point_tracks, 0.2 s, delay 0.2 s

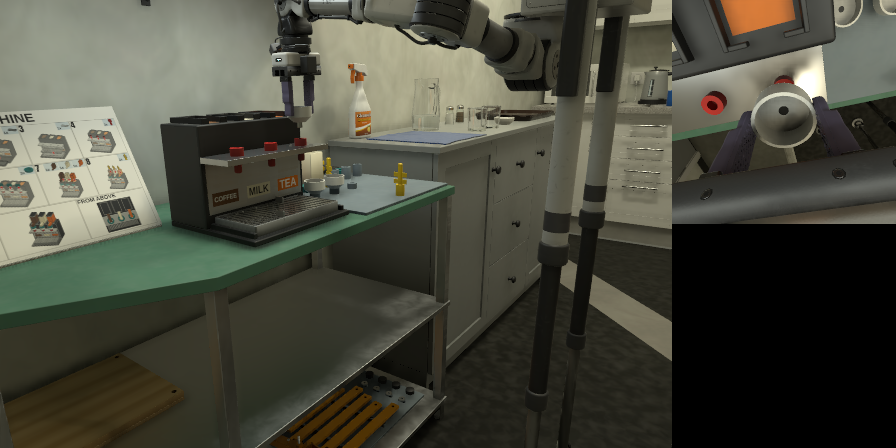R -83 -258 1126, 4 96 28, 62 -24 75, 55. Base. Camera 1103, -3 -96 -27
0: (295.3, 52.5, 1.093)
1: (287.0, 109.8, 1.098)
2: (309.4, 107.4, 1.154)
base: (0.000, 0.000, 0.000)

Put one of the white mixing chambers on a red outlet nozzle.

0: (260.8, 46.2, 1.013)
1: (253.6, 107.8, 1.022)
2: (276.0, 105.9, 1.070)
